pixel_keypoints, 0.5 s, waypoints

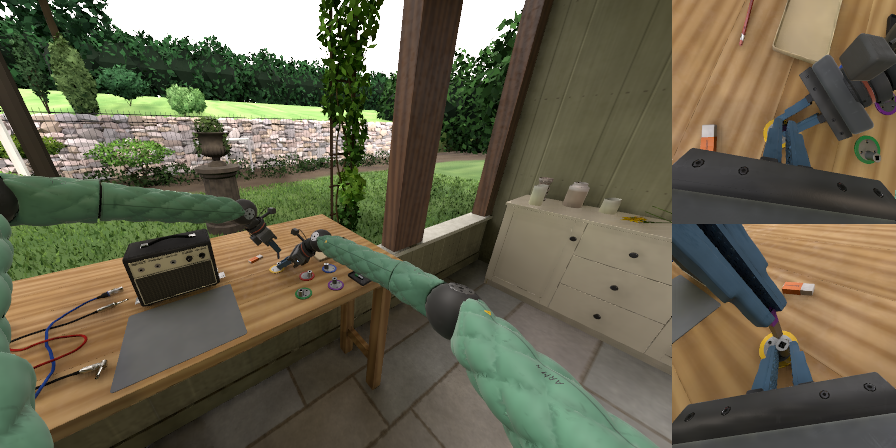R -223 166 923, -81 49 33, 14 -38 91, 17. L -236 100 895, 38 68 63, 64 30 -70, 7. Camera 532, 0 -92 -39

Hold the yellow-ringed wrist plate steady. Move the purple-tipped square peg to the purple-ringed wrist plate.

R467539499443564488448553511 L422505499441536503439534494
